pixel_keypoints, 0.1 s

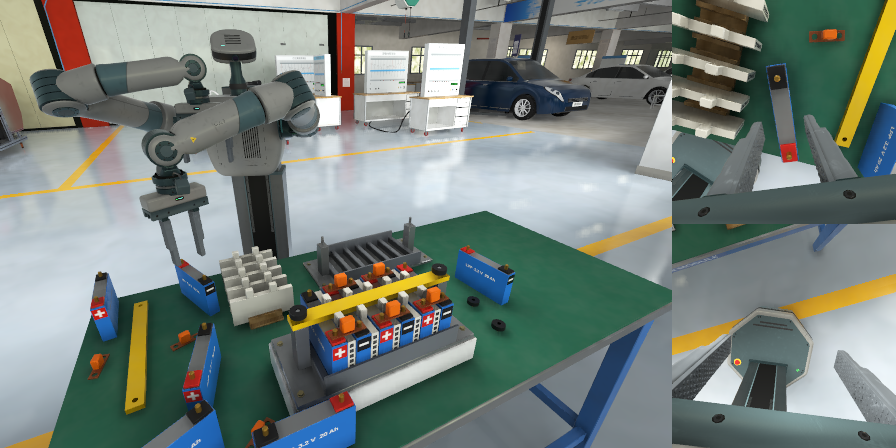R -403 -208 1035, 1 91 42, -100 2 0, 128. L -357 75 793, 2 91 42, -65 33 -68, 50. Base. Camera 538, -2 -91 -42

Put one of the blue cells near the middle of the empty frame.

R366342500396400500350401500 L342476501 B500500500
